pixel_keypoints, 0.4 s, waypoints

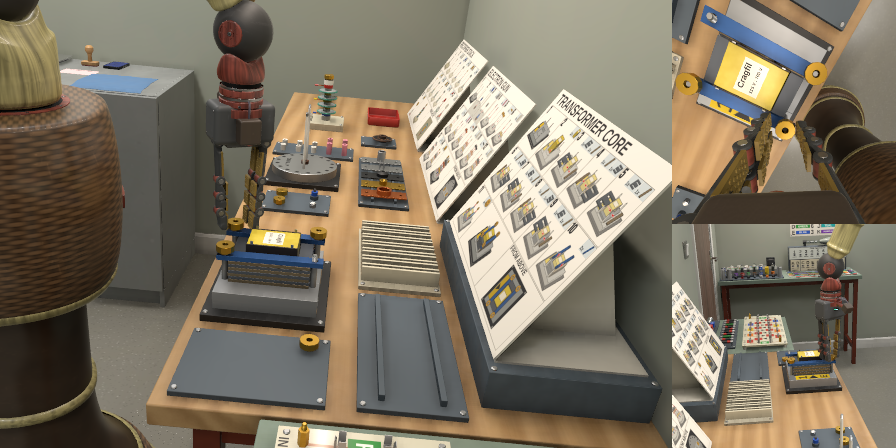R -155 -15 972, -10 91 41, -89 11 -45, 32. Base. Camera 498, 9 -91 -41

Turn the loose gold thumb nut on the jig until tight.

R403368498416475501386483494 B500500500
